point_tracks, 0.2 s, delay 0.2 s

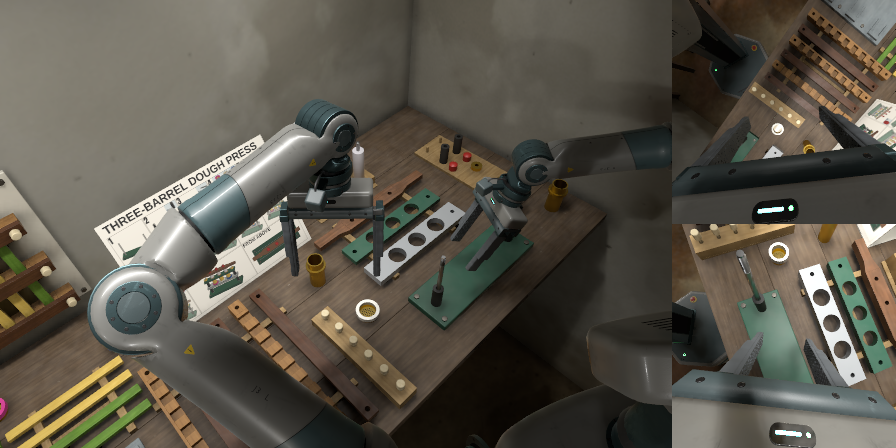R 291 60 1123, -34 69 64, -23 -72 65, 77. L 0 74 854, 5 80 60, -100 1 7, 128. Base. Camera 997, -6 -66 -75
0: (492.9, 212.3, 1.047)
1: (472.8, 266.4, 1.092)
2: (455.6, 234.0, 1.155)
10: (330.9, 208.7, 0.782)
11: (291.9, 266.0, 0.859)
12: (378.1, 265.9, 0.849)
base: (0.000, 0.000, 0.000)

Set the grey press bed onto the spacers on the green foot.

0: (449.6, 194.1, 1.106)
1: (453.4, 244.5, 1.162)
2: (426.1, 219.8, 1.218)
10: (330.4, 208.8, 0.782)
11: (291.5, 266.1, 0.860)
12: (377.7, 266.0, 0.849)
